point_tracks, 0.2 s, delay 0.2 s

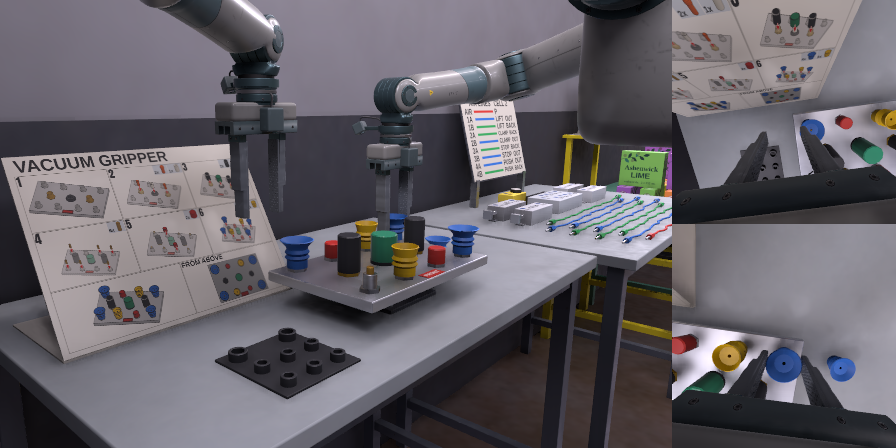R 119 1 1142, 0 98 21, 67 -16 72, 59. L -123 -27 895, 0 98 21, 67 -15 72, 59. Base. Camera 340, 0 -98 -21
0: (394.0, 165.2, 1.116)
1: (381.1, 226.4, 1.114)
2: (404.0, 220.3, 1.170)
10: (256.8, 131.2, 0.870)
11: (277.2, 203.2, 0.923)
12: (239.2, 209.7, 0.866)
base: (0.000, 0.000, 0.000)

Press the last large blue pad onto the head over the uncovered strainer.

0: (393.8, 162.3, 1.115)
1: (379.0, 224.1, 1.108)
2: (405.7, 217.1, 1.174)
10: (257.0, 131.2, 0.869)
11: (277.3, 203.2, 0.923)
12: (239.4, 209.7, 0.866)
